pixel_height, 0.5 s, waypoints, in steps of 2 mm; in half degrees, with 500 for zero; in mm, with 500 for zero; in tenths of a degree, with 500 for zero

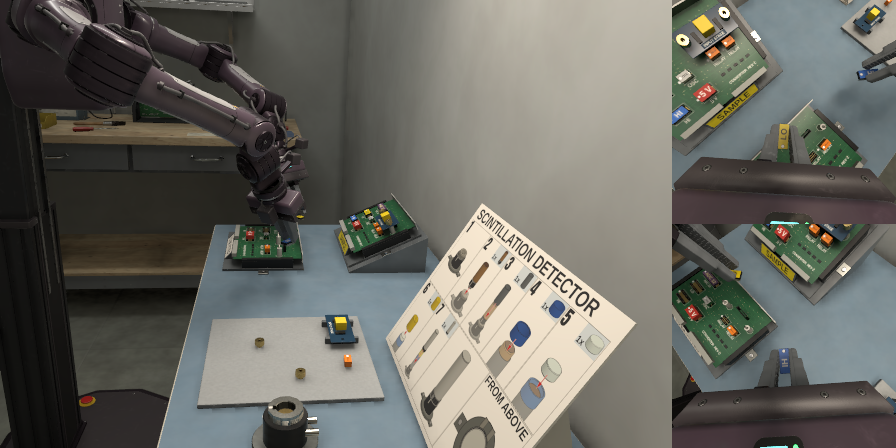R -84 403 1117, 26 86 44, 87 -1 -50, 13. L -77 404 1292, 38 86 -34, -67 0 -74, 13. Base. Camera 1321, 1 32 95, 100 -4 0

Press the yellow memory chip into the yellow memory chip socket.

R288233459500500500487 L282205456500533500487
